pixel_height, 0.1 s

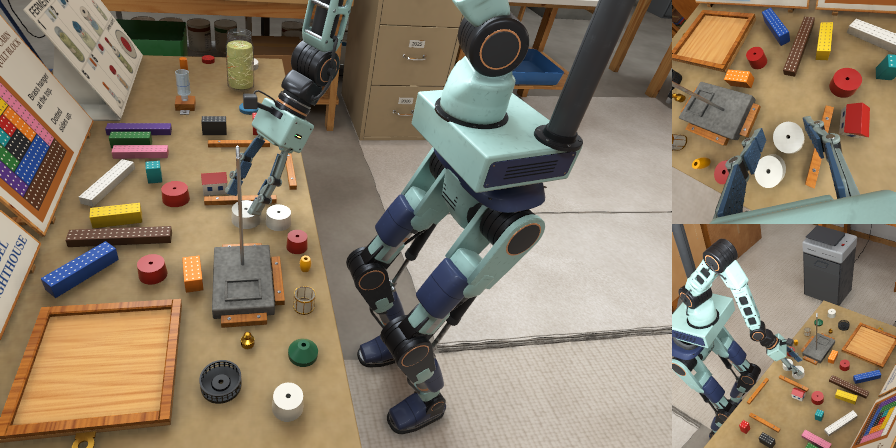R -123 580 773, -42 83 -37, -66 0 75, 68. Camera 644, 6 64 77, 100 -9 0

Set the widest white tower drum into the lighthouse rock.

R245196058500500500500
